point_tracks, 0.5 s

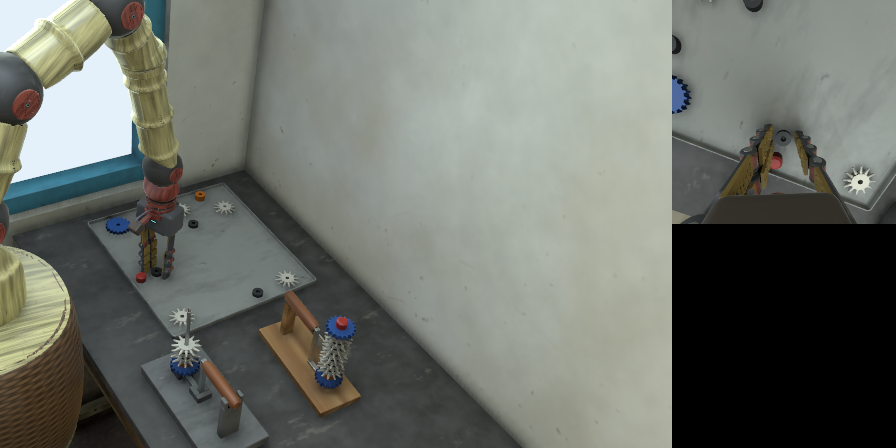R -403 96 1830, -17 77 61, 88 40 -25, 34. Base. Camera 1295, 17 -77 -62
0: (158.7, 224.6, 1.757)
1: (146.9, 260.7, 1.837)
2: (166.5, 270.4, 1.823)
base: (0.000, 0.000, 0.000)

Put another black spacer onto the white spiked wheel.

0: (158.8, 225.2, 1.757)
1: (152.9, 264.2, 1.833)
2: (160.2, 267.8, 1.828)
